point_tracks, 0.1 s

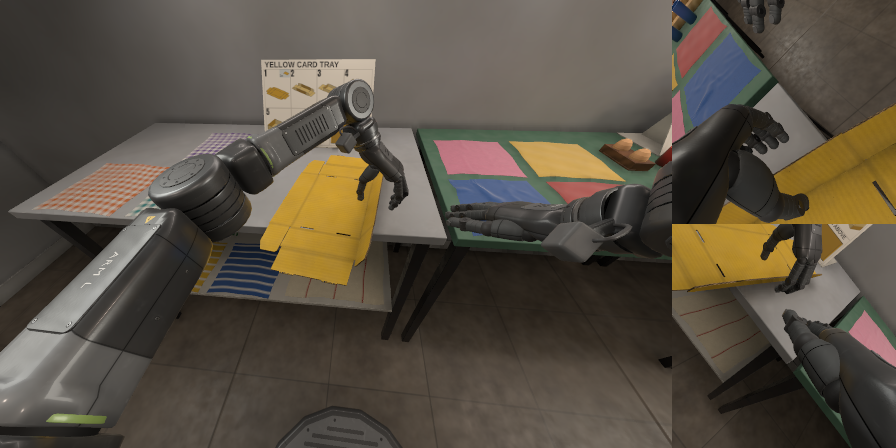R 250 57 373, 2 70 71, -28 -68 68, 29, tips 56 103 74, 26 140 101, 5 154 102, -18 145 97, -40 123 85. L 100 -59 547, -12 67 73, -96 -25 8, 62, tips 15 -8 124, 21 -85 126, 4 -86 125, -13 -86 122, -27 -88 109. Base. Head 6 36. Camera 1265, -2 -70 -71
0: (527.5, 201.8, 0.288)
1: (496.2, 269.2, 0.357)
2: (474.8, 246.4, 0.390)
3: (0.056, 0.103, 0.074)
4: (0.026, 0.140, 0.101)
5: (0.005, 0.154, 0.102)
6: (-0.018, 0.145, 0.097)
7: (-0.040, 0.123, 0.085)
10: (390.6, 154.9, 0.459)
11: (359.6, 194.9, 0.550)
12: (392.6, 203.1, 0.543)
13: (0.015, -0.008, 0.124)
14: (0.021, -0.085, 0.126)
15: (0.004, -0.086, 0.125)
16: (-0.013, -0.086, 0.122)
17: (-0.027, -0.088, 0.109)
base: (0.000, 0.000, 0.000)
head: (0.106, 0.627)

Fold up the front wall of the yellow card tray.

0: (527.5, 201.9, 0.288)
1: (496.2, 269.3, 0.357)
2: (474.7, 246.4, 0.390)
4: (0.027, 0.143, 0.097)
6: (-0.018, 0.144, 0.098)
7: (-0.039, 0.123, 0.085)
10: (387.0, 163.9, 0.475)
11: (357.5, 201.3, 0.566)
12: (389.4, 209.4, 0.559)
13: (0.015, -0.009, 0.125)
14: (0.021, -0.086, 0.126)
